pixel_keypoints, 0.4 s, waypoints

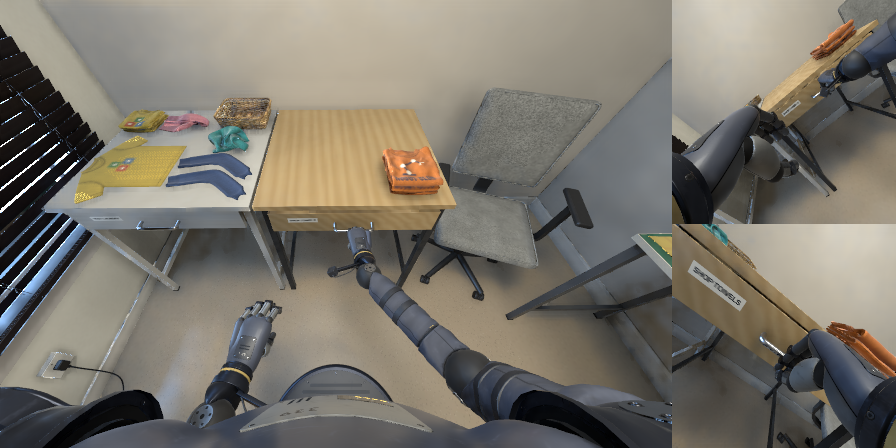R 55 52 856, -7 3 100, -10 -99 3, 0, tips 15 42 124, 21 52 125, 4 47 124, -12 51 122, -28 53 109. L -150 241 565, 8 14 99, -14 98 -13, 42, tips 15 -18 125, 21 -75 125, 4 -75 126, -13 -76 121, -28 -78 109. Base. Head 0 52. Camera 1408, 0 -62 -79

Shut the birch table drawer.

R519518506514522505514513505t500504499i500497499m500501500r500500500l500501500 L416673501435669500440625501t500500500i500500500m500500500r500500500l500500500 B500500500 E499500
